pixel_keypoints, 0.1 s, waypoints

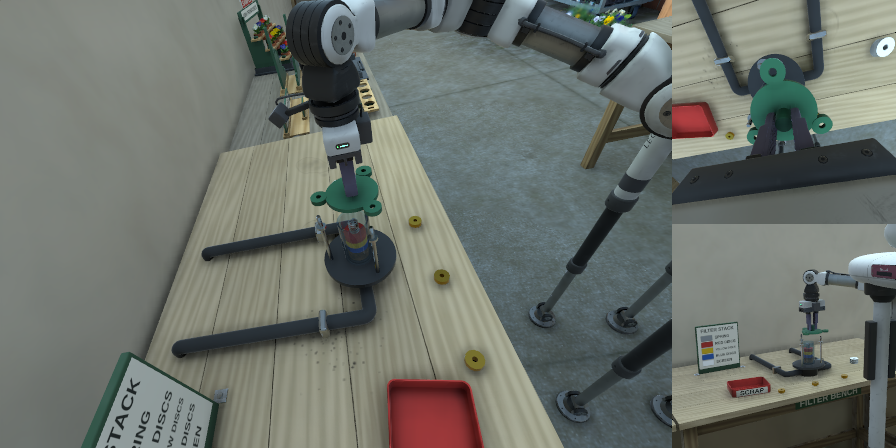R 24 -69 509, 18 69 70, -8 -70 71, 21. Base. Camera 534, -19 -69 -70

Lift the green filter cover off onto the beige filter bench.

R509312565521415570520405540 B500500500
